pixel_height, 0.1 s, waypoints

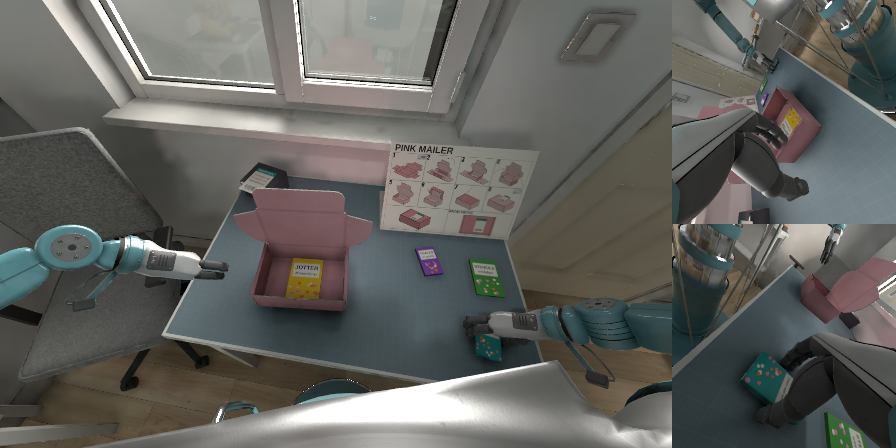R 368 638 139, 0 100 0, -95 0 32, 71, tips 15 4 125, 21 90 126, 4 90 125. L -299 507 245, 1 94 34, -100 -1 3, 62, tips 15 -8 125, 21 -86 125, 4 -85 125. Base. Camera 653, 0 80 60, 100 0 0

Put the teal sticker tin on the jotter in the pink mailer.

R488337014500501500487t500505500i500493500m500490500 L202272146500500500501t500500500i500500500m500500500 B500499500
